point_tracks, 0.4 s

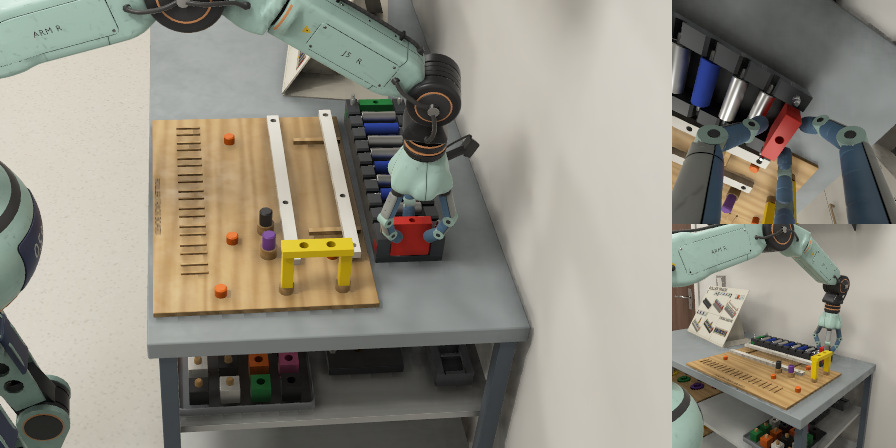R 112 4 1638, -7 72 69, 10 70 -71, 40, tips 0 -29 147, 23 14 147, -23 15 146. Base. Camera 1951, 6 -77 -63
0: (420.8, 164.1, 1.555)
1: (408.1, 211.4, 1.659)
2: (414.0, 239.8, 1.617)
3: (0.000, -0.029, 0.147)
4: (0.023, 0.014, 0.147)
5: (-0.023, 0.015, 0.146)
base: (0.000, 0.000, 0.000)

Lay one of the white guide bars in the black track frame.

0: (418.1, 142.3, 1.544)
1: (404.3, 191.7, 1.648)
2: (413.4, 219.6, 1.605)
4: (0.023, 0.015, 0.146)
